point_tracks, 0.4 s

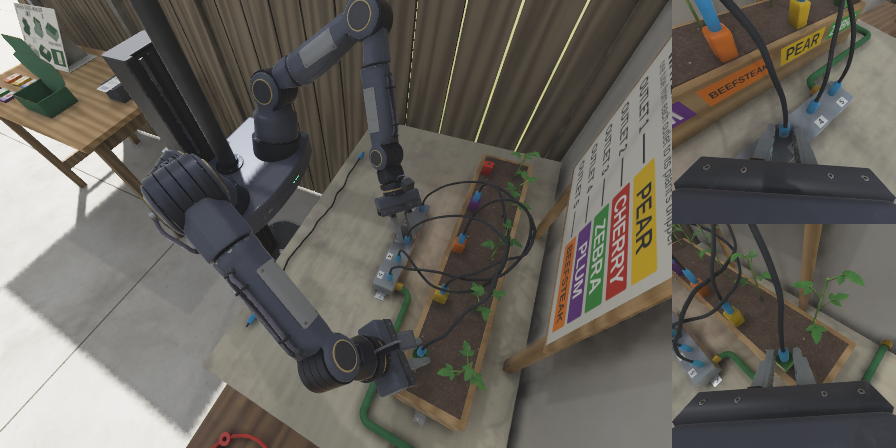R 155 242 577, 75 20 64, 28 77 -57, 25. L 191 33 831, 27 95 16, -95 29 -9, 25. Base. Camera 769, -10 -57 -81
0: (375.1, 356.0, 0.501)
1: (412.1, 339.4, 0.590)
2: (422.5, 363.2, 0.564)
10: (394.6, 192.7, 0.811)
11: (397.5, 237.6, 0.829)
12: (412.8, 232.8, 0.833)
base: (0.000, 0.000, 0.000)

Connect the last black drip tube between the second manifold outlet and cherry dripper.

0: (363.6, 356.2, 0.480)
1: (402.3, 340.0, 0.571)
2: (412.9, 364.4, 0.544)
10: (393.2, 185.1, 0.803)
11: (395.6, 230.3, 0.825)
12: (411.1, 225.6, 0.828)
